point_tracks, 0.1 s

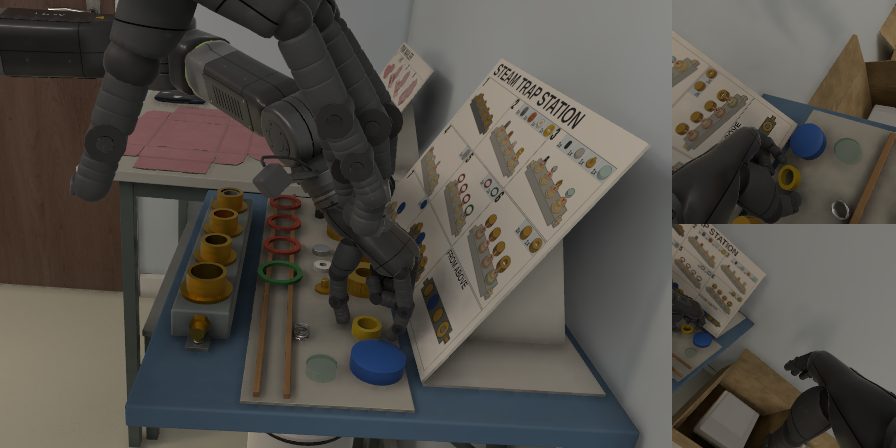R -49 -18 278, -11 90 41, 99 5 16, 96, tips 15 -12 123, 21 106 124, 4 106 125, -13 107 122, -28 104 102. L 35 106 668, -11 90 41, -91 -26 32, 26, tips 15 -18 124, 15 -76 126, 7 -43 74, -10 -40 66, -21 -40 59. Base. Camera 386, 11 -91 -41
0: (240.7, -117.4, 0.228)
1: (93.5, 174.0, 0.269)
2: (353.0, 190.1, 0.287)
3: (0.015, -0.012, 0.123)
4: (0.021, 0.106, 0.124)
5: (0.004, 0.106, 0.125)
6: (-0.013, 0.107, 0.122)
7: (-0.028, 0.104, 0.102)
10: (383.2, 221.0, 0.618)
11: (347.8, 314.0, 0.675)
12: (387.3, 327.2, 0.660)
13: (0.015, -0.018, 0.124)
14: (0.015, -0.076, 0.126)
15: (0.007, -0.043, 0.074)
16: (-0.010, -0.040, 0.066)
17: (-0.021, -0.040, 0.059)
base: (0.000, 0.000, 0.000)

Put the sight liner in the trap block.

0: (240.5, -117.3, 0.228)
1: (93.5, 174.2, 0.269)
2: (353.0, 190.2, 0.287)
10: (383.2, 221.3, 0.618)
11: (351.3, 315.1, 0.674)
12: (383.3, 326.6, 0.661)
13: (0.015, -0.023, 0.124)
14: (0.015, -0.069, 0.125)
